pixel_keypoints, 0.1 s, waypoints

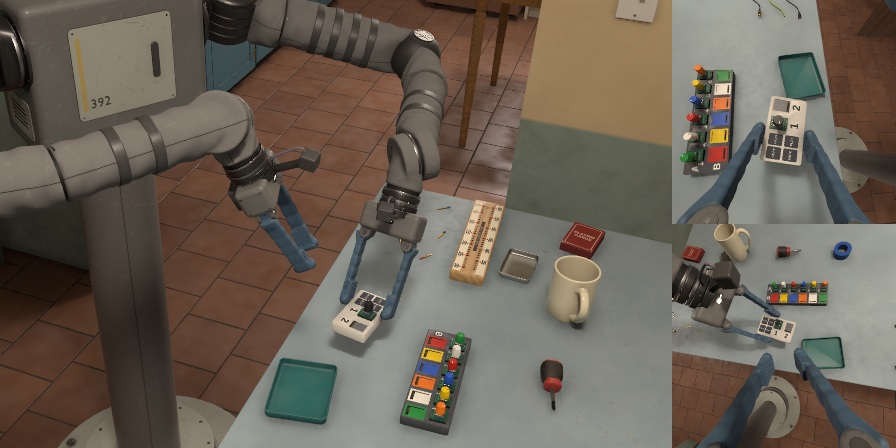R -49 43 1247, 43 72 54, -6 62 -78, 32. L 53 129 1355, -29 95 8, -87 -30 40, 58. Camera 940, 4 -83 -56

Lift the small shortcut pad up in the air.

R467488516510541518518571518 L554492490513585487551606490
